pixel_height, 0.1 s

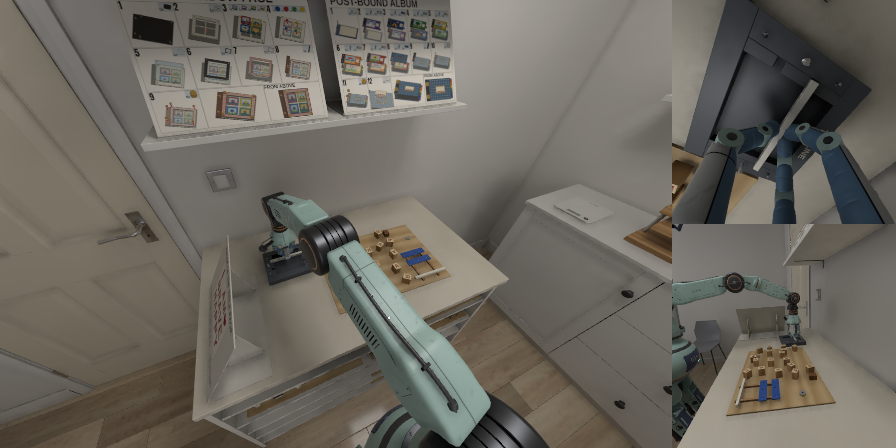R -202 687 604, -1 100 1, -39 -2 92, 4, tips 0 -14 147, 5 5 146, -8 5 145. Base. Camera 722, 0 65 76, 100 0 0

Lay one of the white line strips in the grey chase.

R285254030495500499496t500511495i494492495m505494496 B500500500
